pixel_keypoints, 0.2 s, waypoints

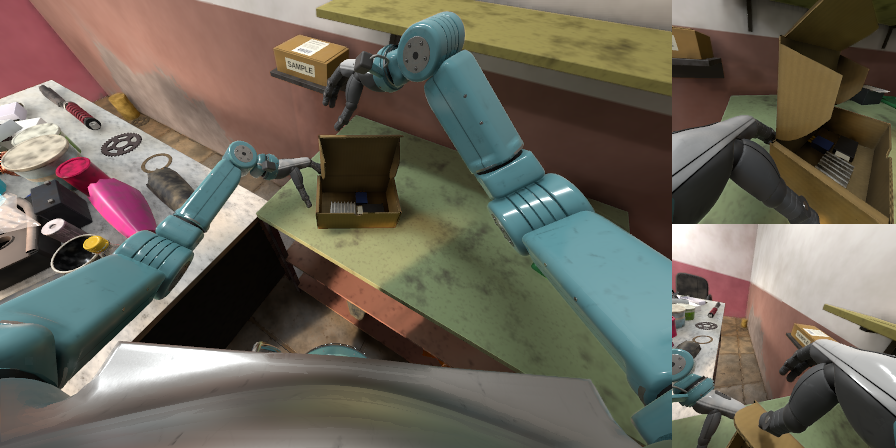R -4 -243 487, -48 48 74, -29 -88 38, 59, tips 15 10 125, 21 84 125, 4 84 125. L -48 -99 648, 62 67 41, -49 73 -47, 96, tips 15 12 123, 21 -101 126, 4 -106 125. Base. Head 4 57. Camera 1339, 0 -54 -84

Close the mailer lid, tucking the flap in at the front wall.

R527252508502353507493321503t500504500i500495500m500495500 L454399497t500500500i500496498m500500500
